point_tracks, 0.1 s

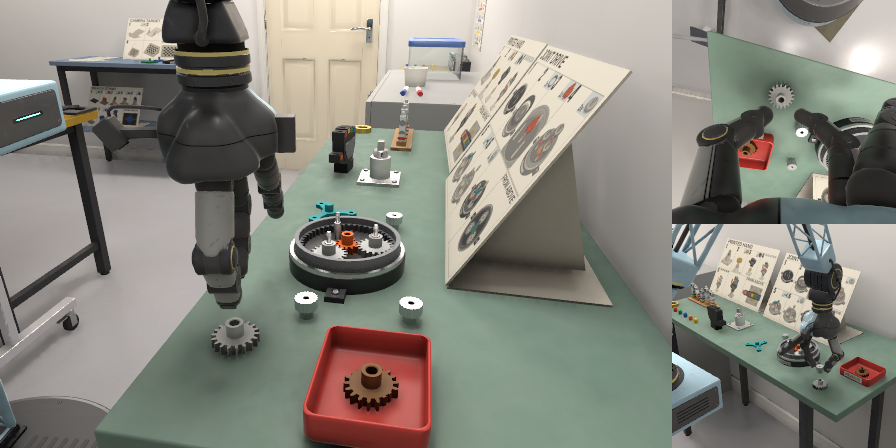R -101 45 470, -1 91 42, -2 -42 91, 28, tips 0 -27 176, 30 124 157, 0 24 178, -30 125 157. Camera 313, 1 -92 -40
0: (220.6, 149.9, 0.419)
1: (227.3, 282.3, 0.448)
2: (236.0, 257.3, 0.492)
3: (0.000, -0.027, 0.176)
4: (0.030, 0.124, 0.157)
5: (0.000, 0.024, 0.178)
6: (-0.030, 0.125, 0.157)

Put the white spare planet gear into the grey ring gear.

0: (220.4, 154.5, 0.420)
1: (227.1, 286.5, 0.448)
2: (235.9, 261.1, 0.492)
3: (0.000, -0.026, 0.176)
4: (0.030, 0.124, 0.158)
6: (-0.030, 0.124, 0.157)
